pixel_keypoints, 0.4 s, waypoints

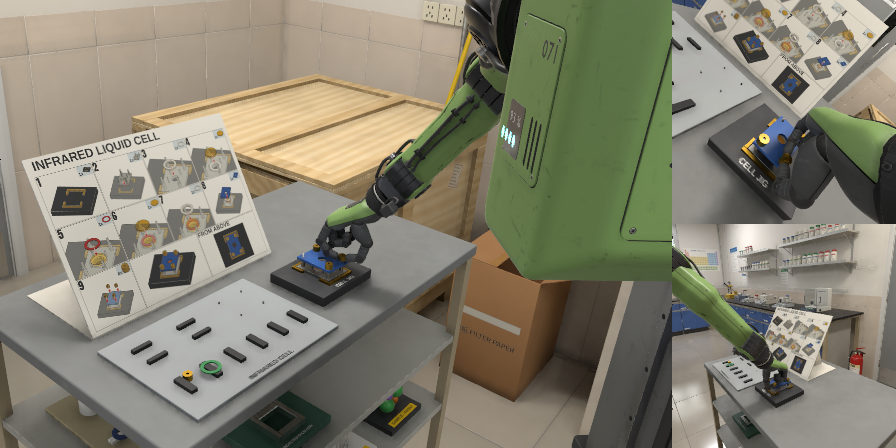R 12 71 1296, -7 90 42, -91 -24 35, 6, tips 18 33 105, 19 62 108, 6 45 65, -10 41 58. Base. Camera 658, 7 -90 -42

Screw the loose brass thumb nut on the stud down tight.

R509468501509556501500553499t489502500i510497500m500500502r500500502 B500500499
